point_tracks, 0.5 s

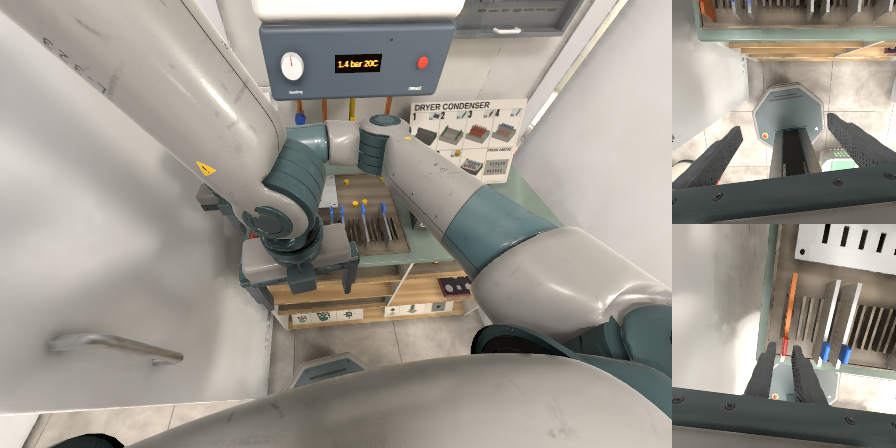R -246 19 638, 0 60 80, 100 -7 5, 24. L -49 126 407, 0 60 80, 97 -18 14, 128. Camera 633, 0 -60 -80
0: (233.0, 200.8, 0.542)
1: (240.4, 230.1, 0.637)
2: (256.1, 229.0, 0.640)
10: (299.7, 261.5, 0.312)
11: (347.5, 283.8, 0.417)
12: (266.3, 301.7, 0.397)

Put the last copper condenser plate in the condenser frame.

0: (238.2, 209.1, 0.568)
1: (244.5, 236.2, 0.662)
2: (259.7, 235.0, 0.665)
10: (299.3, 261.5, 0.311)
11: (347.2, 283.8, 0.417)
12: (266.0, 301.9, 0.397)
